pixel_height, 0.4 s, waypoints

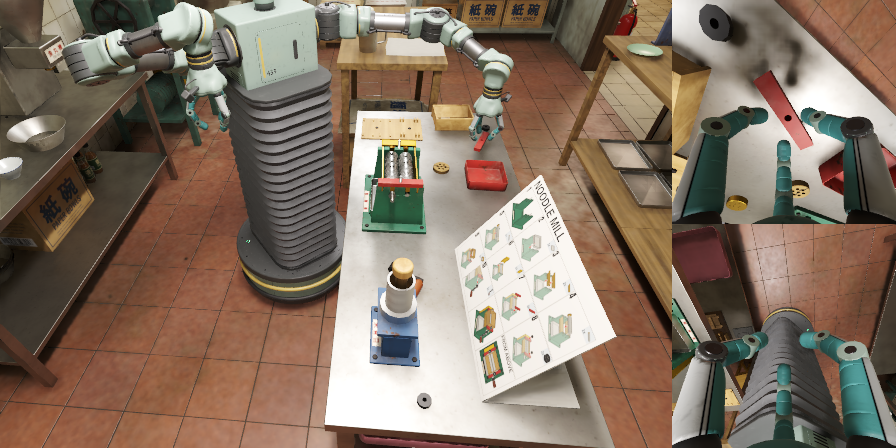R -323 541 955, 0 100 0, -73 0 68, 42, tips 0 -29 146, 25 15 147, -25 15 146. L 496 803 1288, 0 100 0, 87 0 -49, 44, tips 0 30 147, 25 -14 146, -26 -15 146. Base. Camera 853, -2 69 72, 100 3 0

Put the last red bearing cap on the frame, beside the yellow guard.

R215122312500499500499t500499501i500500500m500500500 L479139029500501499501t500500500i500500500m500500500 B500500500
